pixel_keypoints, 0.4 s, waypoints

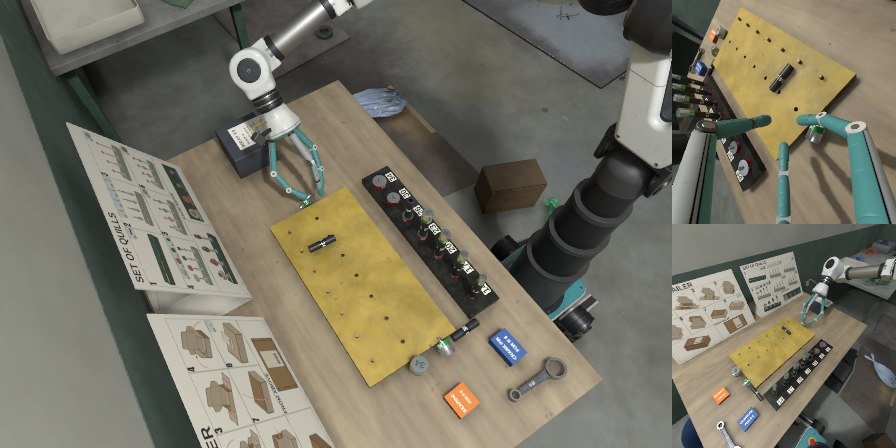R -49 -78 1050, 43 81 40, -48 -17 86, 42, tips 0 -27 200, 23 14 199, -24 14 200. Base. Camera 946, -4 -49 -87

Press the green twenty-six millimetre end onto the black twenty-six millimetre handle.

R448385512477457520465449517t500500500i500500500m500500500 B500500500
